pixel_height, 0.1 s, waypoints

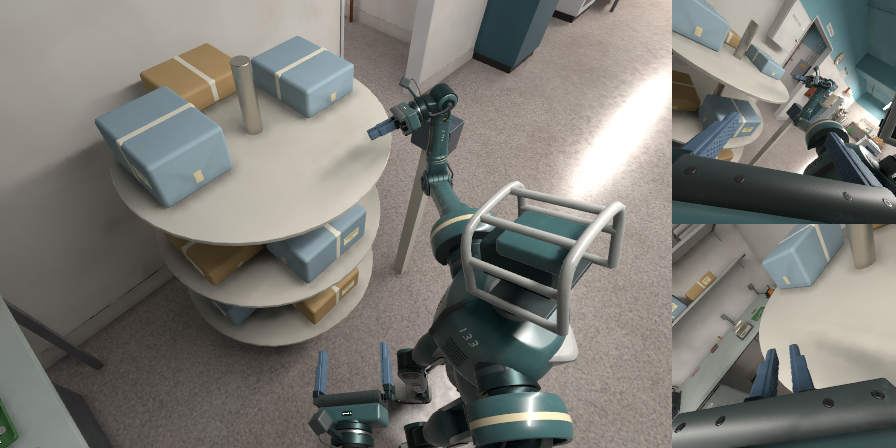R 104 704 838, -89 37 -26, -11 37 92, 16. L 33 711 231, 4 7 100, 91 -40 -1, 110. Camera 1266, 0 80 60, 100 0 0

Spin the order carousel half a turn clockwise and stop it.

R364122537508516485484 L352354555
